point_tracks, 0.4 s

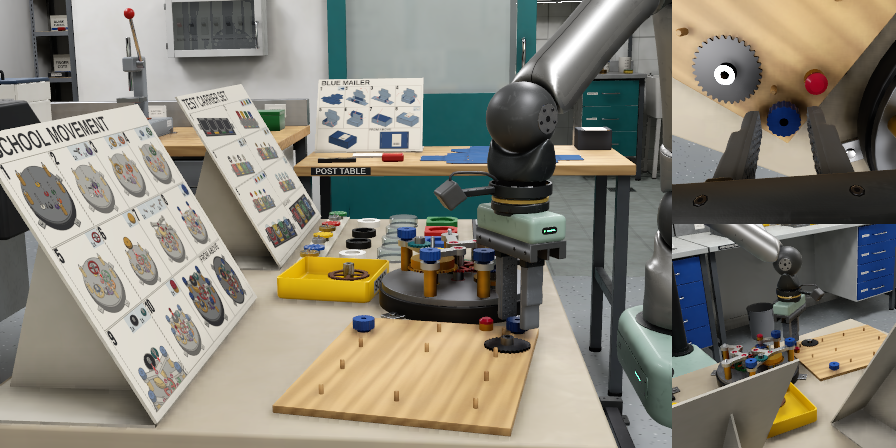R 208 102 1054, 2 98 20, -38 -17 91, 34. Base. Camera 337, -2 -98 -19
0: (519.0, 208.8, 1.031)
1: (531.0, 318.4, 1.030)
2: (504.2, 306.1, 1.079)
base: (0.000, 0.000, 0.000)

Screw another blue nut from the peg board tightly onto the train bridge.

0: (519.1, 214.4, 1.032)
1: (531.0, 323.9, 1.031)
2: (504.2, 311.4, 1.080)
